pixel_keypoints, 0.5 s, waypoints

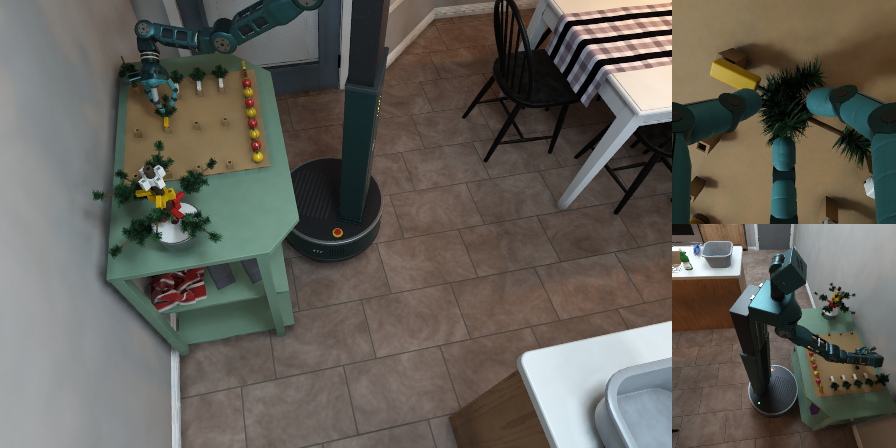R -625 -431 1612, 2 71 71, -9 -70 71, 38, tips 0 -27 152, 24 14 153, -23 13 153. Base. Camera 2048, 2 -53 -85

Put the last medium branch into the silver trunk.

R318275500327324507328318493t500510500i491494500m509494500 B500500500
